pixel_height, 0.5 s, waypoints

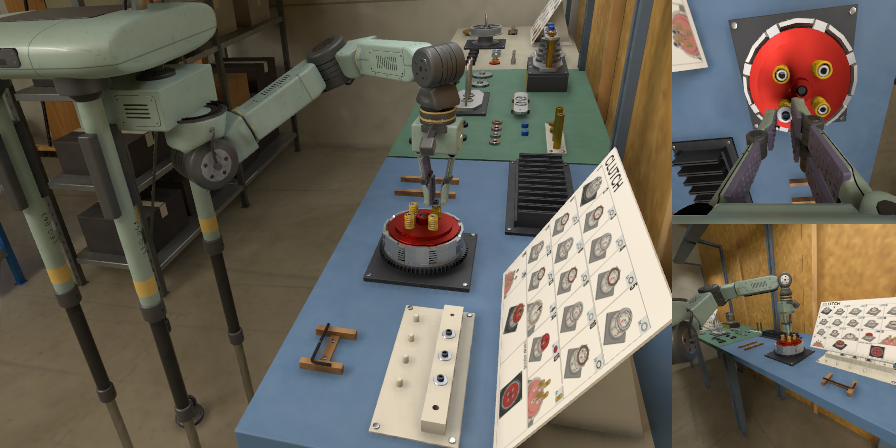R 158 468 932, 0 100 0, -92 0 39, 15. Base. Camera 605, -4 49 87, 100 8 0

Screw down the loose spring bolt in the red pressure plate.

R436193136499364500500 B500500500
